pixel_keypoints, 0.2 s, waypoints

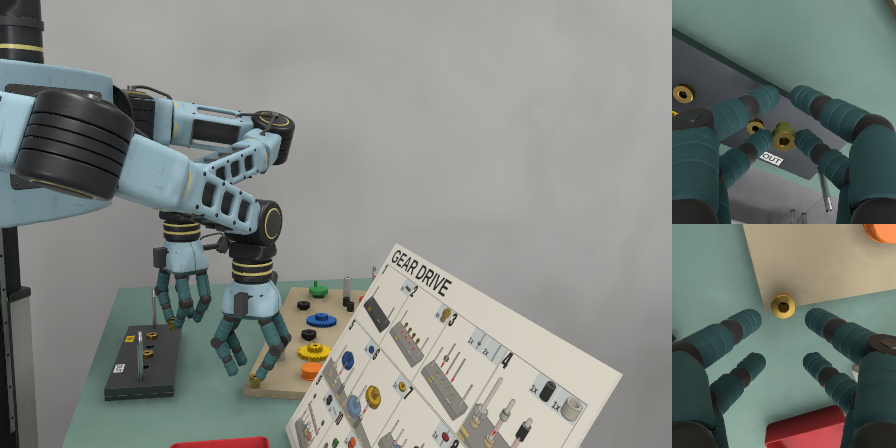R -129 213 862, -4 98 18, 97 7 -22, 29, tips 18 -23 131, 19 22 131, -19 23 131, -19 -22 131. L -259 155 965, -3 98 19, 68 16 -72, 6, tips 19 12 130, 19 -11 129, -19 -16 130, -19 16 130. Base. Camera 424, 3 -98 -17

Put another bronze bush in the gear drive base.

R415593499398703500431711498i500501500m500500500r500500500 L322562464325670464320664461t500494497i500510496m500514494r500485495 B500500500
